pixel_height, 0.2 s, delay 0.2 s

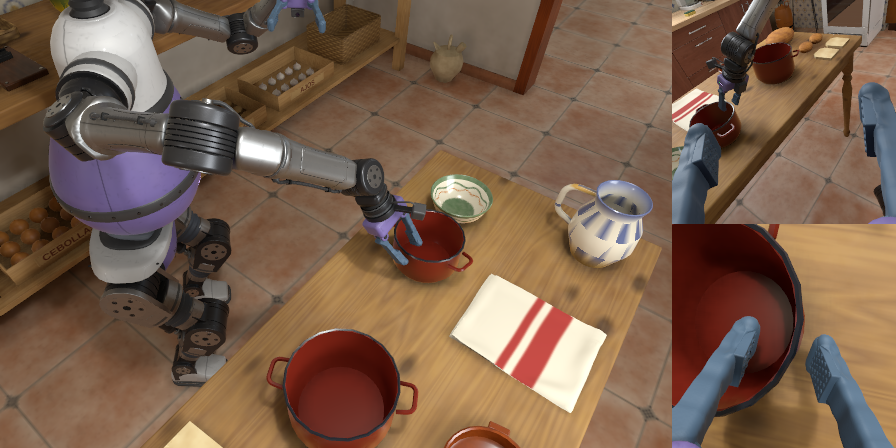R 149 770 642, 50 86 -10, -61 27 -74, 36. L -90 491 1073, 2 21 -98, -100 -5 -3, 100. Camera 868, 0 73 68, 100 0 0

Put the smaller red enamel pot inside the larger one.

R406252085500500500500 L296023377
